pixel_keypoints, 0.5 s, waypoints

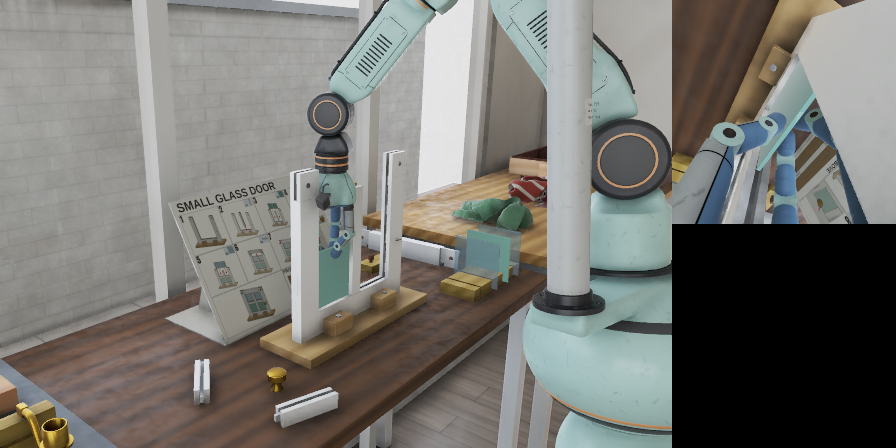R -7 48 1102, 0 96 28, -77 -18 61, 7, tips 0 -6 147, 11 9 148, -11 9 148. Base. Camera 525, 1 -96 -28

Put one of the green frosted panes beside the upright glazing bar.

R495450502499545504491542500t500507493i498493498m503494498 B500500500
